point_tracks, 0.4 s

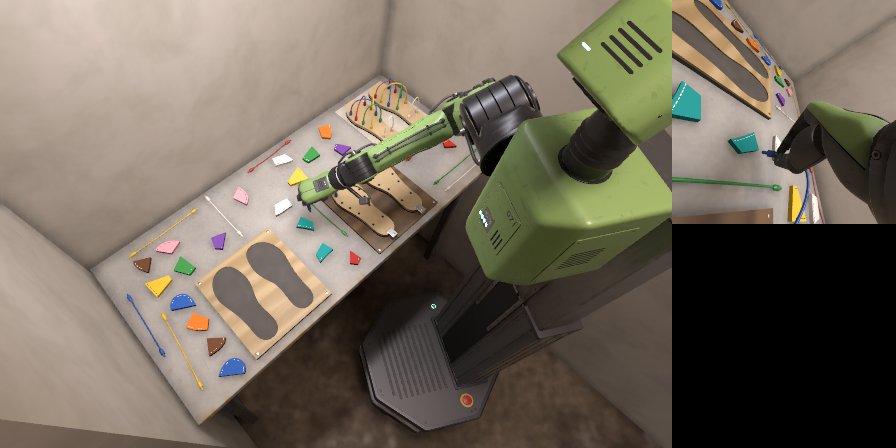R -83 -63 1221, -29 22 93, -91 23 -34, 0, tips 15 36 124, 17 52 126, 7 44 67, -10 41 59. Base. Camera 1105, 1 -49 -87
0: (316.9, 189.1, 1.109)
1: (309.7, 200.7, 1.224)
2: (303.3, 202.2, 1.217)
3: (0.015, 0.036, 0.124)
4: (0.017, 0.052, 0.126)
5: (0.007, 0.044, 0.067)
6: (-0.010, 0.041, 0.059)
base: (0.000, 0.000, 0.000)

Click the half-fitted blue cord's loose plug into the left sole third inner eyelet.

0: (320.3, 190.0, 1.109)
1: (311.2, 201.2, 1.223)
2: (304.8, 203.1, 1.215)
3: (0.015, 0.043, 0.123)
4: (0.017, 0.044, 0.123)
